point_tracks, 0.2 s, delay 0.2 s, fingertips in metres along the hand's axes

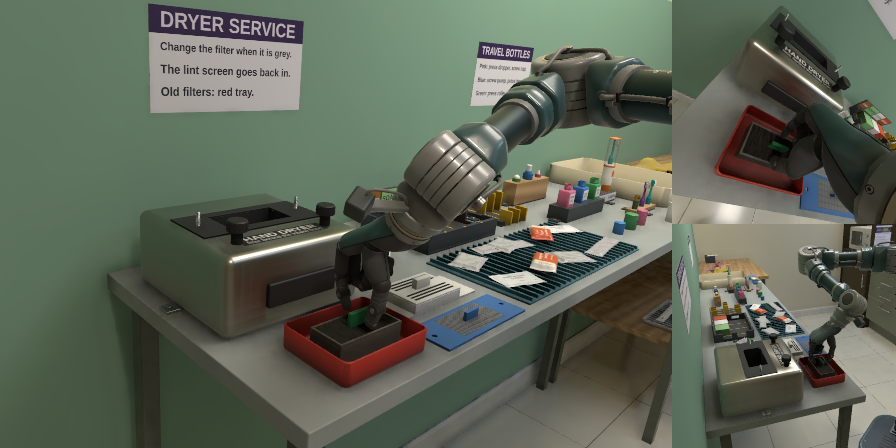R 29 107 714, -8 95 30, -58 -29 76, 21, tips 15 22 124, 15 72 125, 7 43 73, -10 41 64, -22 39 59. Base. Camera 372, 8 -95 -30
0: (366.7, 216.8, 0.678)
1: (367.9, 314.2, 0.698)
2: (348.0, 301.1, 0.730)
3 thumb: (0.015, 0.022, 0.124)
4 index: (0.015, 0.072, 0.125)
5 middle: (0.007, 0.043, 0.073)
6 ring: (-0.010, 0.041, 0.064)
7 little: (-0.022, 0.039, 0.059)
base: (0.000, 0.000, 0.000)

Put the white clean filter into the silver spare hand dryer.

0: (369.8, 184.8, 0.666)
1: (370.6, 284.7, 0.687)
2: (350.5, 272.8, 0.718)
3 thumb: (0.015, 0.022, 0.125)
5 middle: (0.007, 0.044, 0.075)
6 ring: (-0.010, 0.040, 0.066)
7 little: (-0.021, 0.040, 0.060)
base: (0.000, 0.000, -0.001)
